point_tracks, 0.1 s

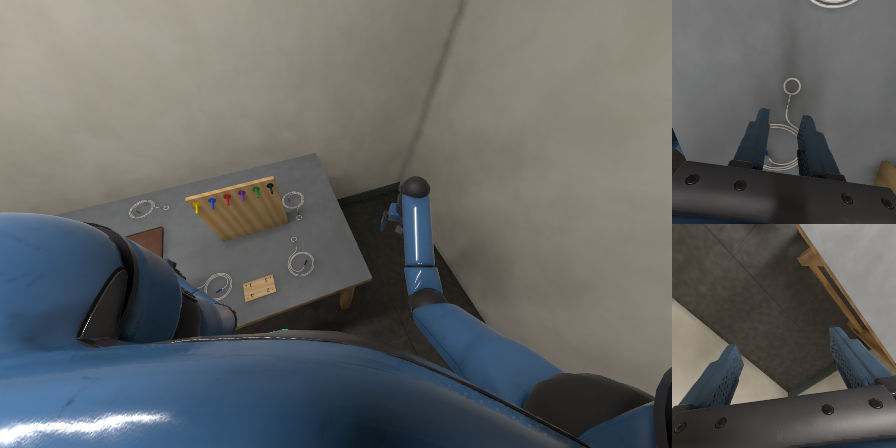R 225 20 827, 0 53 85, -98 -17 11, 94. L -568 218 811, 0 53 85, -13 -84 52, 32. Base. Camera 894, 0 -53 -85
0: (404.4, 209.5, 0.725)
1: (411.6, 231.1, 0.821)
2: (380.4, 225.7, 0.833)
10: (155.5, 271.8, 0.709)
11: (179.8, 276.2, 0.825)
12: (176.4, 290.4, 0.797)
base: (0.000, 0.000, 0.000)

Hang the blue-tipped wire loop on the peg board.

0: (404.4, 209.5, 0.725)
1: (411.5, 231.1, 0.821)
2: (380.4, 225.7, 0.833)
10: (160.2, 272.5, 0.726)
11: (183.1, 278.0, 0.839)
12: (180.5, 289.3, 0.817)
base: (0.000, 0.000, -0.001)
